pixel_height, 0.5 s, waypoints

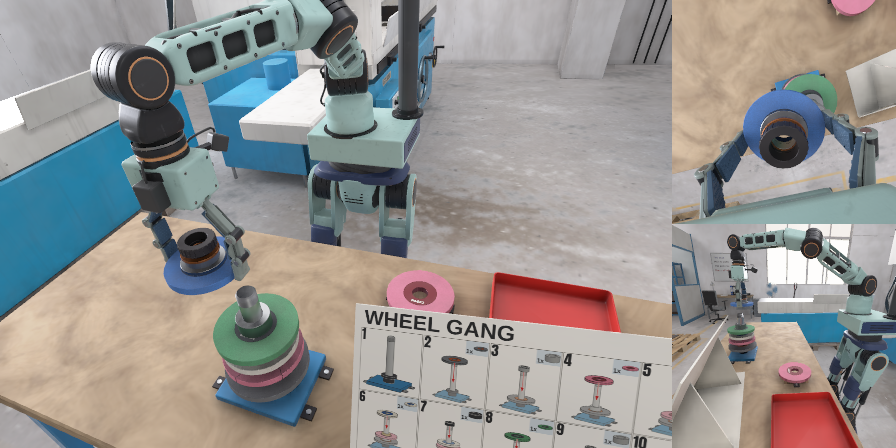R -237 388 456, 0 100 0, 93 0 -38, 118. Base. Camera 662, -6 59 81, 100 9 0

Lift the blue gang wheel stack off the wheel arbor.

R183276222500579500490 B500500500
